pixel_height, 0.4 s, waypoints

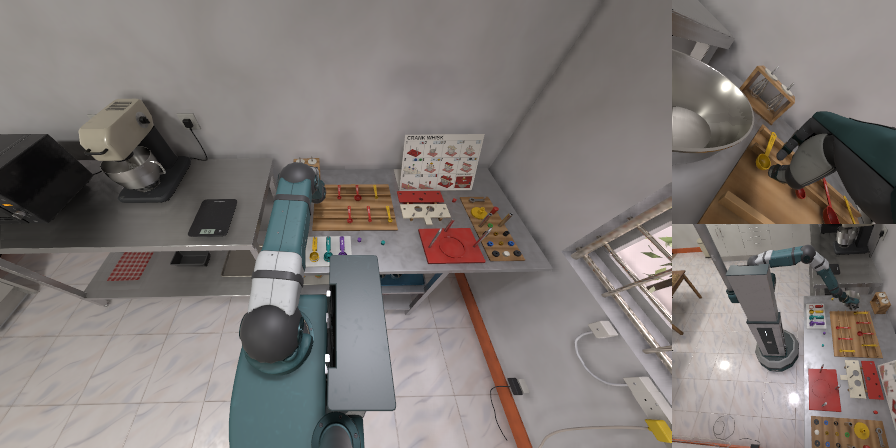R -84 842 820, 4 97 25, 4 -25 97, 3, tips 15 34 124, 16 60 125, 6 43 74. Base. Head -90 53. Camera 922, 0 80 60, 100 0 0

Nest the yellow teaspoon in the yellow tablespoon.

R319192080501500500499t500500500i500500500
